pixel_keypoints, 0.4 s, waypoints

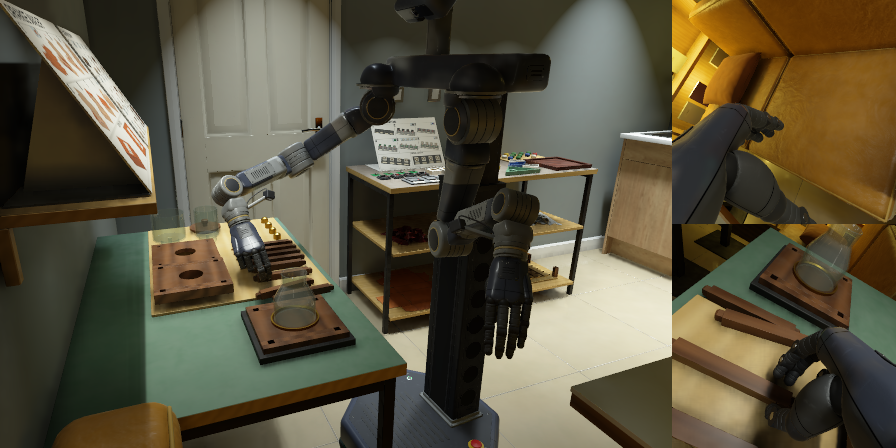R -191 127 1246, 21 90 38, 37 29 -88, 27, tips 15 26 124, 23 68 125, 6 68 126, -10 40 66, -21 39 59. L 288 198 868, 0 95 31, 32 -30 90, 96, tips 15 12 123, 21 -106 124, 4 -106 125, -13 -107 122, -28 -104 102. Base. Camera 547, 0 -95 -32

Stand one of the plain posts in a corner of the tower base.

R414512502425569499428577505t500504500i500497500m500495500l501500499 L662570500 B500500500
